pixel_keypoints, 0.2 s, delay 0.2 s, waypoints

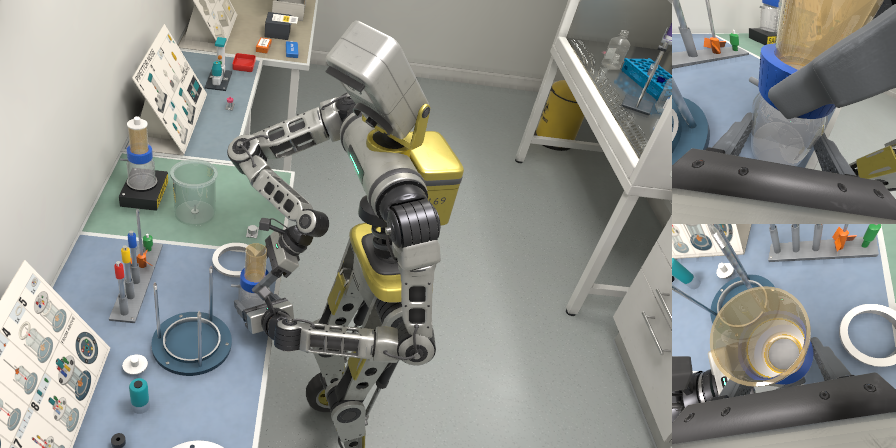R -198 132 1599, -69 64 33, -24 -64 73, 70. L -208 194 1645, -48 -28 83, 88 -22 43, 79. Base. Camera 2048, 12 -77 -63

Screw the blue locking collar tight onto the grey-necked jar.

R451532500423600497416556503 L436640500434605499401619501 B500500500
